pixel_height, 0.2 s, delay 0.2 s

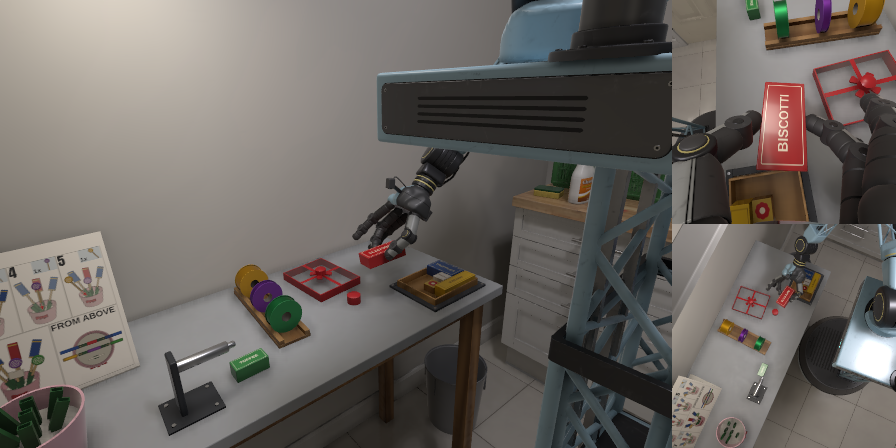R 100 404 916, -59 72 -36, -41 11 90, 47, tips 0 -37 176, 30 94 177, 0 34 178, -30 94 176. Camera 546, -2 34 94, 100 5 0

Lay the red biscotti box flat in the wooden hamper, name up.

R413251108504483513485t500508498i500501500m500488497r500500500
